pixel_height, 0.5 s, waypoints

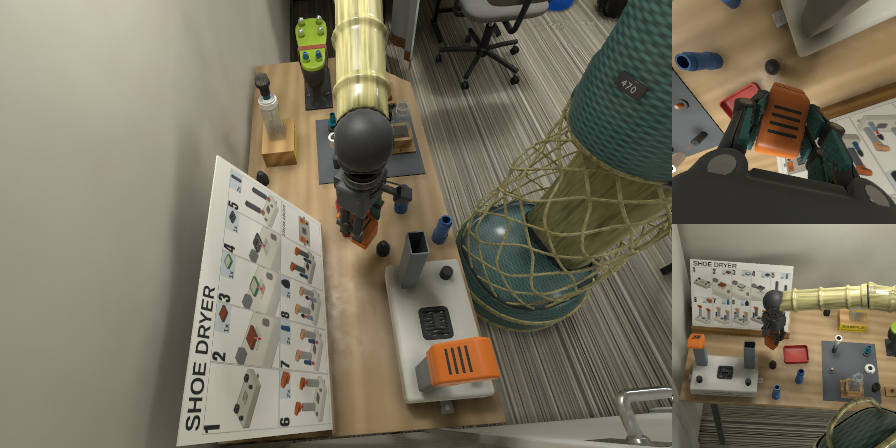R 9 587 347, -2 100 3, -58 1 -82, 49. Base. Camera 754, -6 86 50, 100 7 0

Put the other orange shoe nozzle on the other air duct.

R370201218505581498489 B500500500
